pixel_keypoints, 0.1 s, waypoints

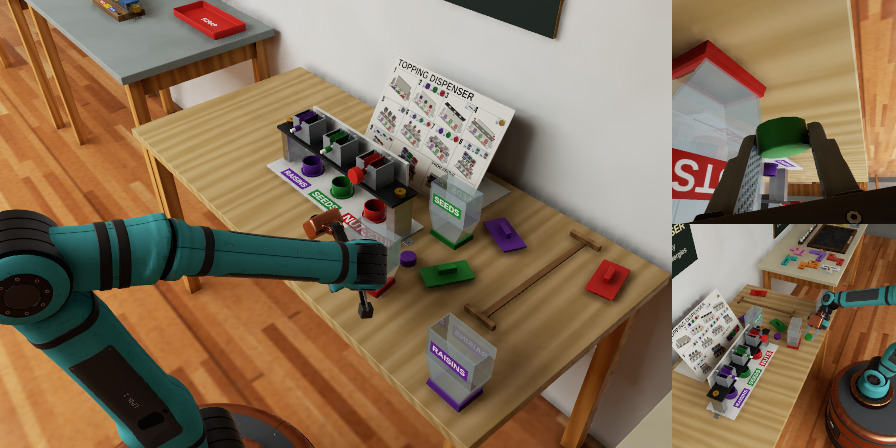R 18 104 1300, -14 14 98, -88 44 -19, 38. Base. Camera 1000, -4 -77 -64

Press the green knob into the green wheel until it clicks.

R503542505506539504489560507 B500501500
